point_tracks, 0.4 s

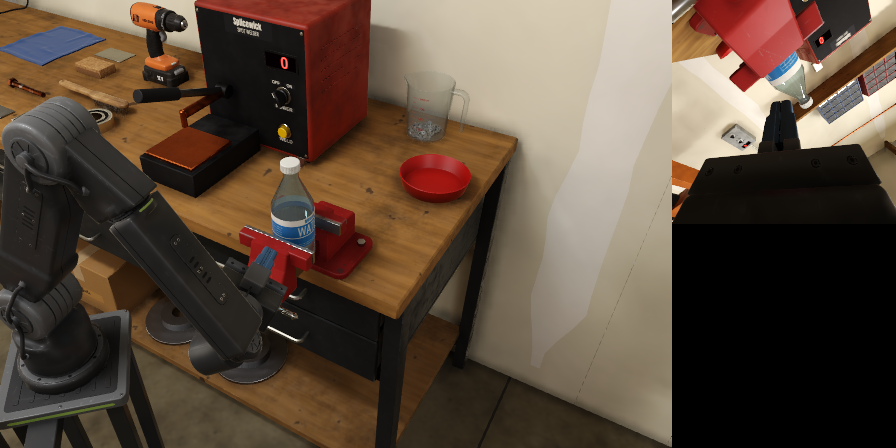R -109 57 902, 25 -58 77, -88 -48 -8, 0. Camera 767, 0 -78 -62
0: (234.3, 314.9, 0.809)
1: (270.0, 263.1, 0.902)
2: (258.5, 257.0, 0.901)

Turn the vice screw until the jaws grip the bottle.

0: (255.9, 356.6, 0.868)
1: (285.2, 294.5, 0.948)
2: (274.2, 289.2, 0.945)
